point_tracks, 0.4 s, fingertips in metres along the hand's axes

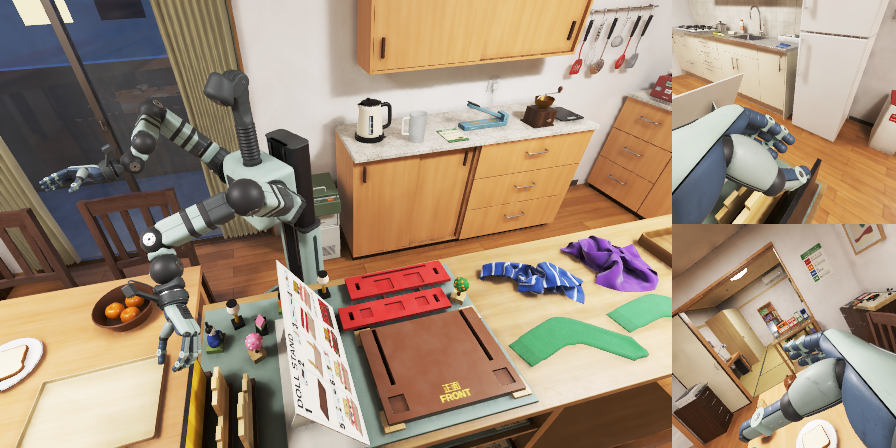R -778 -104 957, -30 66 -69, -96 -22 20, 81, tips 13 -10 103, 18 89 104, 3 90 105, -11 90 102. L -345 287 710, -26 95 -17, -93 -19 31, 27, tips 13 -20 104, 18 -59 106, 3 -60 105, -10 -60 102. Base. Camera 942, -3 -79 -62
0: (91.0, 162.8, 1.040)
1: (71.6, 189.3, 0.947)
2: (43.1, 182.3, 0.967)
3 thumb: (0.013, -0.010, 0.103)
4 index: (0.018, 0.089, 0.104)
5 middle: (0.003, 0.090, 0.105)
6 ring: (-0.011, 0.090, 0.102)
10: (188.0, 304.0, 0.731)
11: (160.2, 357.7, 0.717)
12: (178.0, 364.9, 0.703)
13 thumb: (0.013, -0.020, 0.104)
14 index: (0.018, -0.059, 0.106)
15 middle: (0.003, -0.060, 0.105)
16 ring: (-0.010, -0.060, 0.102)
base: (0.000, 0.000, 0.000)

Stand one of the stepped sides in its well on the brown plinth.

0: (91.0, 162.8, 1.039)
1: (71.5, 189.3, 0.946)
2: (43.1, 182.3, 0.966)
10: (195.9, 306.9, 0.767)
11: (182.1, 361.5, 0.758)
12: (202.8, 362.6, 0.754)
13 thumb: (0.013, -0.019, 0.104)
14 index: (0.018, -0.060, 0.105)
15 middle: (0.003, -0.059, 0.105)
16 ring: (-0.010, -0.061, 0.102)
